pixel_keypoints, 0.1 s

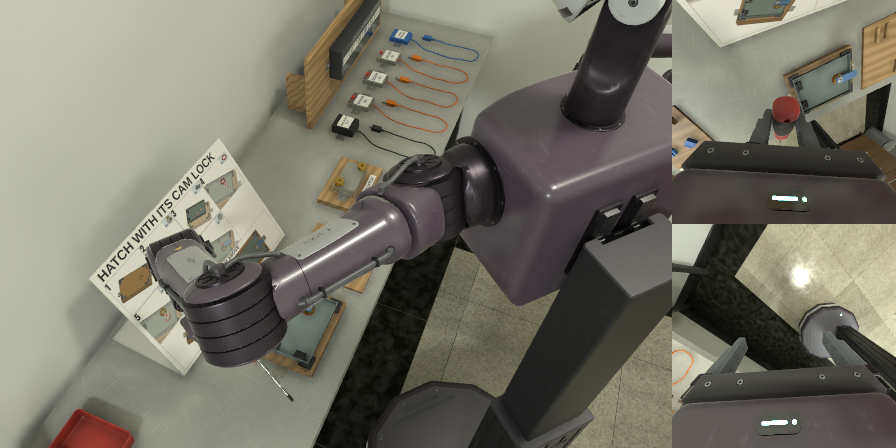R 556 -191 1434, -1 63 78, 42 71 -57, 110. L -188 205 1110, 22 52 83, 74 -64 21, 33. Base. Camera 2025, 1 -63 -78

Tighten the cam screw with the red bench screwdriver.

R743323500711356500745407500 L389602493413624499405634507 B500500500
